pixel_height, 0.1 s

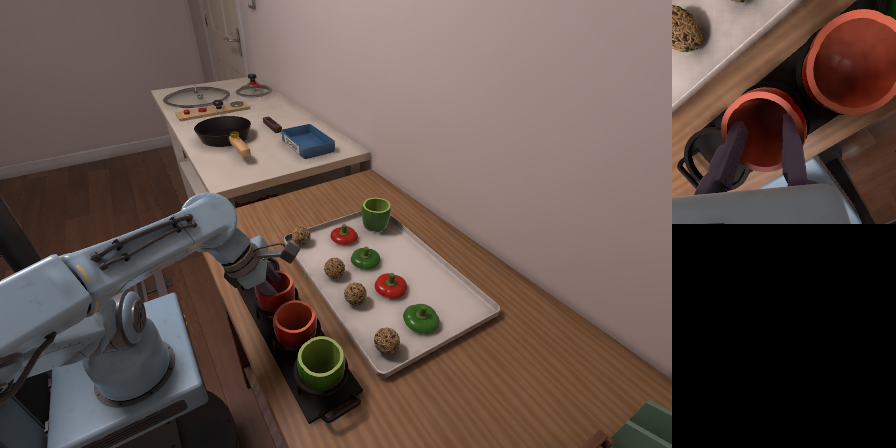R -121 513 479, 45 89 4, 9 0 -100, 39. Camera 587, 0 59 81, 100 0 0

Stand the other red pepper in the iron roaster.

R273292073500500500502
